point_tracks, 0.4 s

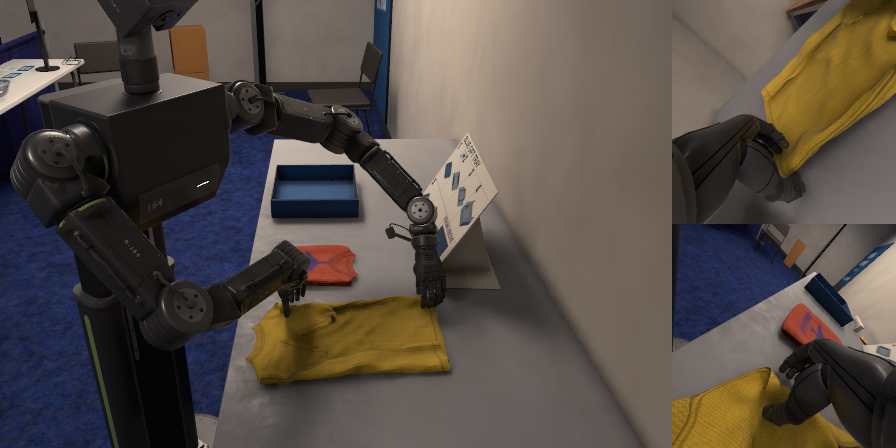R -113 188 1349, -1 89 46, -3 -46 89, 44, tips 13 11 105, 17 68 106, 3 67 105, -10 68 102, -23 70 92. L 204 173 1382, 0 89 46, -13 -46 88, 44, tips 13 -11 104, 18 -68 105, 4 -68 105, -11 -68 102, -23 -70 92. Base. Camera 808, 1 -89 -46
0: (284.5, 259.9, 1.294)
1: (285.5, 312.7, 1.321)
2: (286.7, 296.4, 1.378)
3: (0.013, 0.011, 0.105)
4: (0.017, 0.068, 0.106)
5: (0.003, 0.067, 0.105)
6: (-0.010, 0.068, 0.102)
7: (-0.023, 0.070, 0.092)
10: (424.9, 252.4, 1.327)
11: (417.7, 288.6, 1.411)
12: (424.7, 304.0, 1.354)
13: (0.013, -0.011, 0.104)
14: (0.018, -0.068, 0.105)
15: (0.004, -0.068, 0.105)
16: (-0.011, -0.068, 0.102)
17: (-0.023, -0.070, 0.092)
base: (0.000, 0.000, 0.000)

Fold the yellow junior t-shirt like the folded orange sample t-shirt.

0: (284.7, 261.9, 1.296)
1: (285.7, 314.4, 1.323)
2: (286.9, 298.2, 1.380)
3: (0.013, 0.012, 0.104)
10: (424.7, 254.1, 1.328)
11: (417.5, 290.1, 1.412)
12: (424.5, 305.7, 1.355)
13: (0.013, -0.010, 0.105)
17: (-0.023, -0.070, 0.091)
